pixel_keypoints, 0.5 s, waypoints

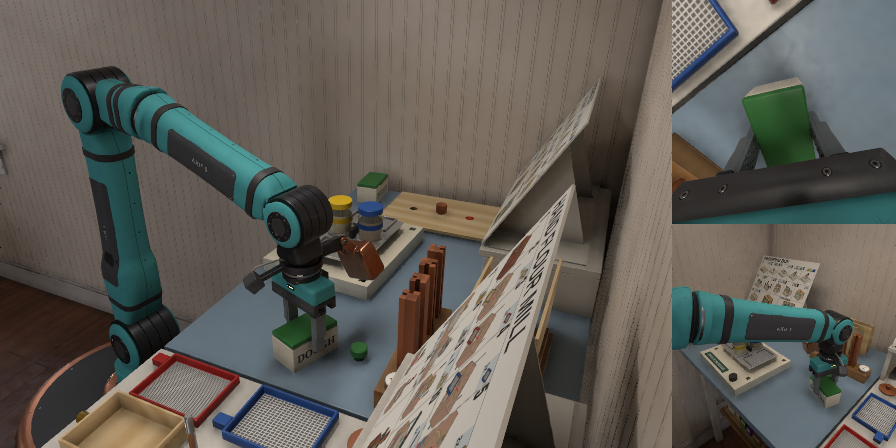R -53 190 935, 2 90 43, -68 -31 67, 58. Base. Camera 616, -2 -90 -44

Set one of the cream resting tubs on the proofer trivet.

R464549484480654488456629482
